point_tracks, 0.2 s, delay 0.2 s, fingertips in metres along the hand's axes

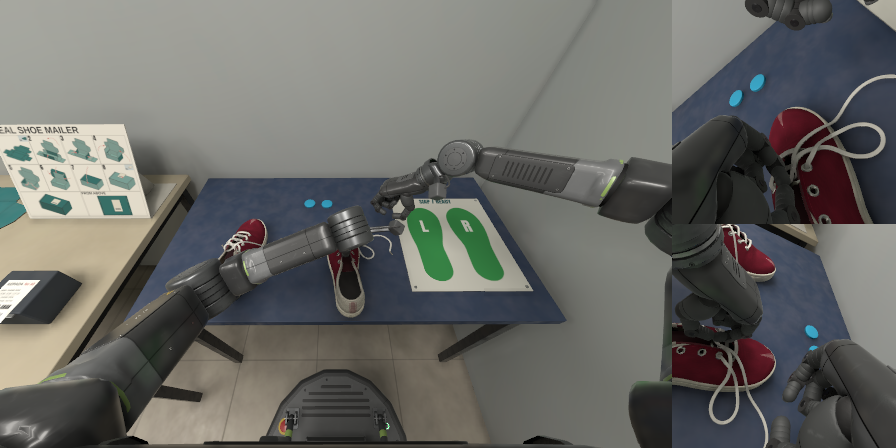R 142 -20 603, -3 71 70, -88 -35 31, 6, tips 18 32 106, 18 62 108, 6 44 74, -10 40 66, -21 39 60. L 21 72 624, -3 70 71, 13 71 -70, 0, tips 18 -39 107, 19 -51 108, 7 -43 66, -10 -40 60, -21 -40 54. Base. Head 0 46. Camera 602, 0 -66 -76
0: (397.9, 177.5, 0.519)
1: (392.2, 217.2, 0.599)
2: (383.0, 214.0, 0.607)
3 thumb: (0.018, 0.032, 0.106)
4 index: (0.018, 0.062, 0.108)
5 middle: (0.006, 0.044, 0.074)
6 ring: (-0.010, 0.040, 0.066)
7 little: (-0.021, 0.039, 0.060)
10: (345.4, 217.7, 0.539)
11: (343.2, 251.6, 0.617)
12: (342.1, 245.9, 0.631)
13 thumb: (0.018, -0.039, 0.107)
14 index: (0.019, -0.051, 0.108)
15 middle: (0.007, -0.043, 0.066)
16 ring: (-0.010, -0.040, 0.060)
17 little: (-0.021, -0.040, 0.054)
base: (0.000, 0.000, 0.000)
head: (-0.001, 0.800)

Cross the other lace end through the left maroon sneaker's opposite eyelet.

0: (397.8, 177.5, 0.519)
1: (392.1, 217.3, 0.599)
2: (383.0, 214.0, 0.607)
5 middle: (0.006, 0.044, 0.073)
6 ring: (-0.010, 0.041, 0.066)
7 little: (-0.021, 0.040, 0.060)
10: (344.6, 217.0, 0.536)
11: (341.6, 251.2, 0.613)
12: (340.5, 245.6, 0.627)
13 thumb: (0.018, -0.043, 0.105)
14 index: (0.019, -0.047, 0.105)
15 middle: (0.007, -0.044, 0.068)
16 ring: (-0.010, -0.041, 0.059)
